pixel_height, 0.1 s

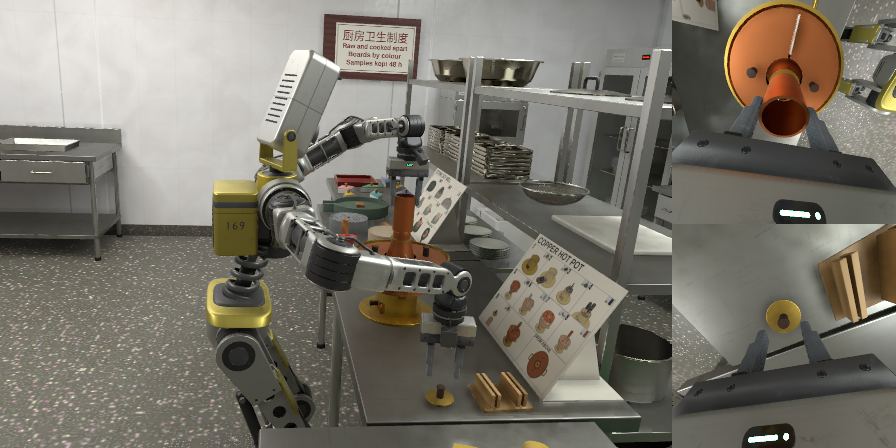R 258 614 1077, 0 100 0, 99 0 -11, 46. L 210 353 1545, 0 100 1, -100 0 -9, 59. Base. Camera 690, 1 27 96, 100 -5 0

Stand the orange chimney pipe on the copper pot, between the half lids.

R442369076 L403202329500500500490
